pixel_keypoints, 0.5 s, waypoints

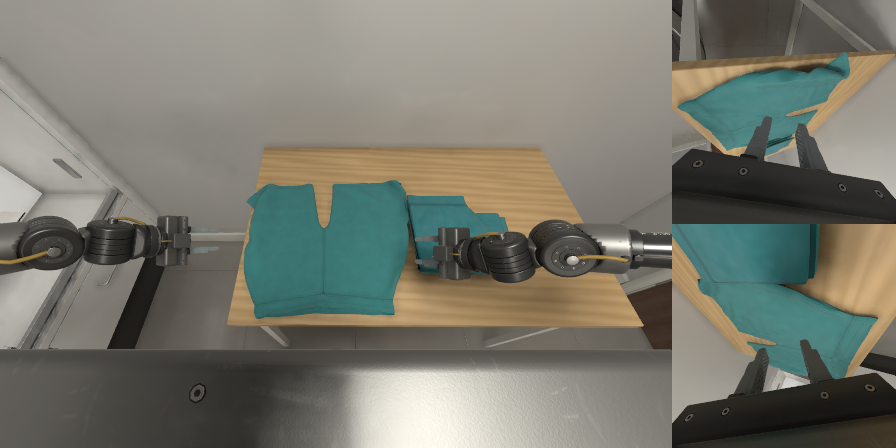R 214 67 664, -47 3 88, 0 100 -4, 45. L -317 41 681, 57 3 82, 0 -100 4, 34. Base. Head 0 58. Camera 757, 0 -53 -85

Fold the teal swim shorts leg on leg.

R626543501583519500584557500 L325524501377507500377538500 B519500529
